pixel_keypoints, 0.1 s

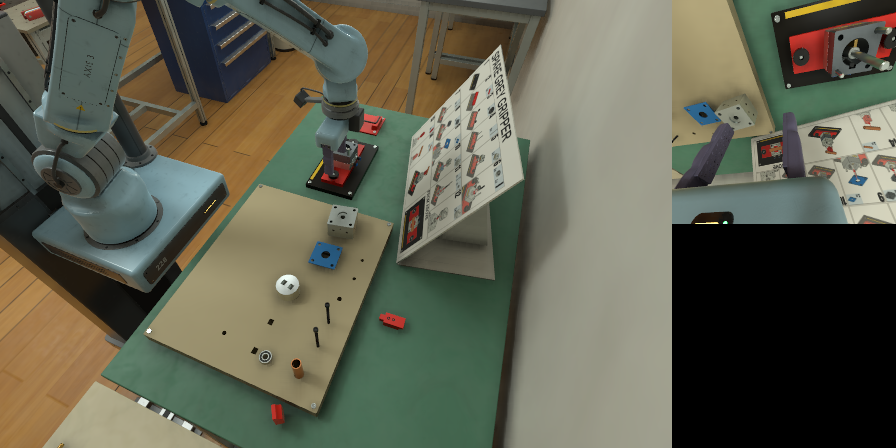R 10 -156 754, 2 64 77, 35 -73 59, 60. Base. Camera 602, -2 -64 -77

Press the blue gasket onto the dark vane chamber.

R499335454493433457506395460 B500500500
